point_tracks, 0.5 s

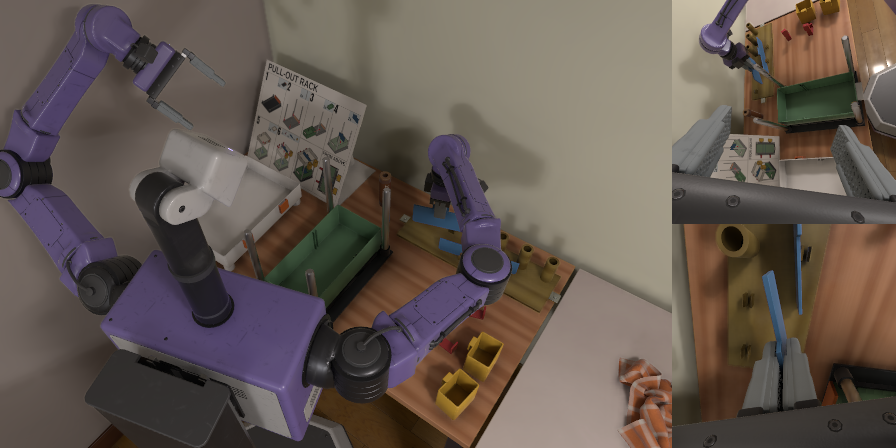R 268 -32 1366, 6 63 78, -33 75 -58, 8. L -259 -236 1034, 73 53 44, -62 78 10, 94. Base. Camera 1186, -5 -63 -77
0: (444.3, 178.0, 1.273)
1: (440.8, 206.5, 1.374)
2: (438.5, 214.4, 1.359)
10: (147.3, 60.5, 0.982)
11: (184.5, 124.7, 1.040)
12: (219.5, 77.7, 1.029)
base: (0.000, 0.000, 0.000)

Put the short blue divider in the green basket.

0: (424.9, 191.1, 1.176)
1: (422.2, 222.4, 1.274)
2: (419.7, 228.5, 1.262)
10: (147.1, 60.9, 0.981)
11: (184.3, 125.0, 1.040)
12: (219.3, 78.0, 1.028)
